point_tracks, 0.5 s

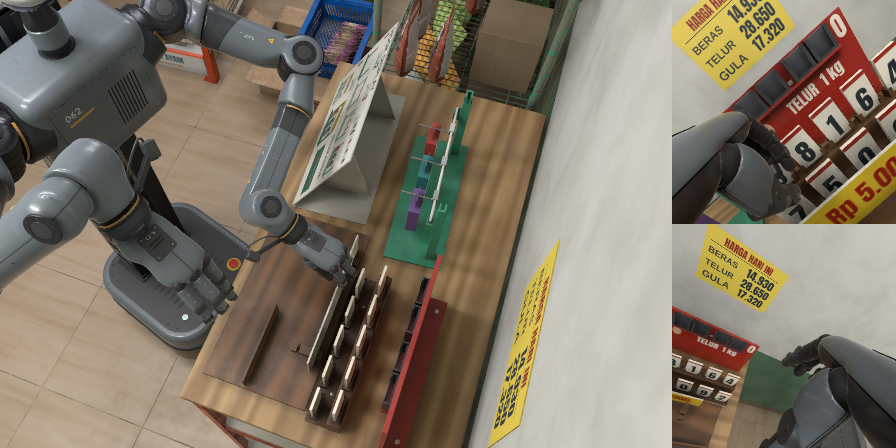R -204 77 872, 2 47 88, 79 53 -30, 96, tips 17 -13 122, 29 106 123, 6 107 125, -18 107 121. L -1 113 1276, 29 55 78, -84 -24 48, 15, tips 17 -32 123, 25 -63 124, 6 -63 124, -13 -40 66. Camera 1323, -2 -47 -88
0: (172.2, 238.9, 0.766)
1: (164.9, 254.5, 0.889)
2: (223.3, 299.2, 0.854)
3: (0.017, -0.013, 0.122)
4: (0.029, 0.106, 0.123)
5: (0.006, 0.107, 0.125)
6: (-0.018, 0.107, 0.121)
10: (316.4, 247.5, 1.182)
11: (327.6, 274.6, 1.284)
12: (341.5, 279.2, 1.267)
13: (0.017, -0.032, 0.123)
14: (0.025, -0.063, 0.124)
15: (0.006, -0.063, 0.124)
16: (-0.013, -0.040, 0.066)

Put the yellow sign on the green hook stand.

0: (172.1, 238.3, 0.766)
1: (164.8, 254.0, 0.889)
2: (223.2, 298.7, 0.854)
10: (311.3, 262.2, 1.209)
11: (323.1, 287.6, 1.311)
12: (338.4, 291.6, 1.293)
13: (0.017, -0.030, 0.124)
14: (0.025, -0.064, 0.125)
15: (0.006, -0.064, 0.124)
16: (-0.013, -0.041, 0.067)
